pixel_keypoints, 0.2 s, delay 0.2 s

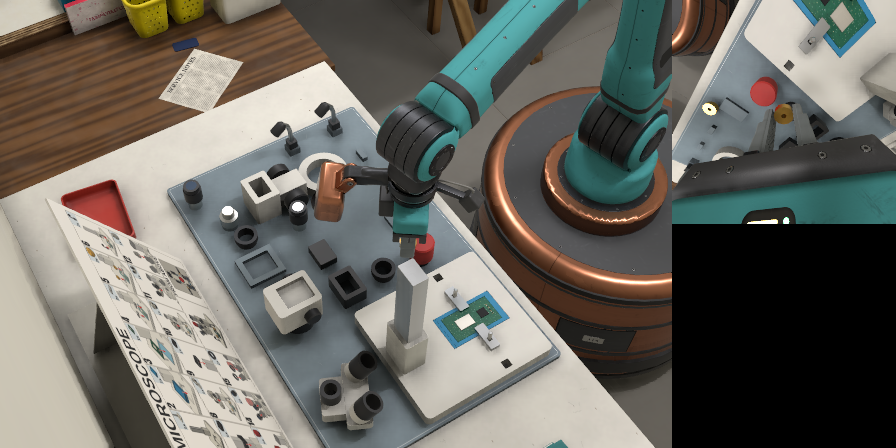R 107 25 1334, 1 59 81, -8 81 -58, 25. Camera 1183, -2 -59 -80

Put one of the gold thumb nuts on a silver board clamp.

R617487478608552474610569485
